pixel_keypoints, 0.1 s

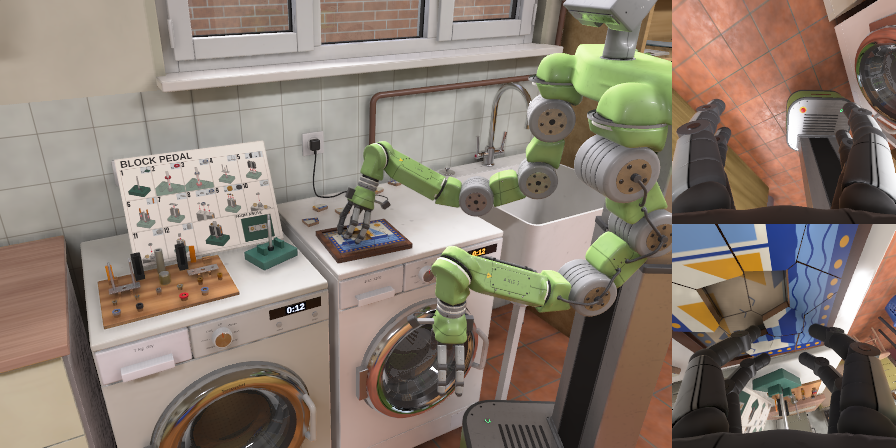R 38 32 1567, -36 93 12, 30 23 -93, 53, tips 18 -34 147, 18 36 147, -18 25 145, -18 -25 146. L 245 318 1162, 1 90 43, 5 -43 90, 126, tips 18 74 147, 18 -74 147, -18 -74 147, -18 74 147. Base. Camera 1603, -1 -90 -43

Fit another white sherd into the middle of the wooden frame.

R529449504511500505517508510t500503500i500495500m500504501r500495501 L612644500 B500500500
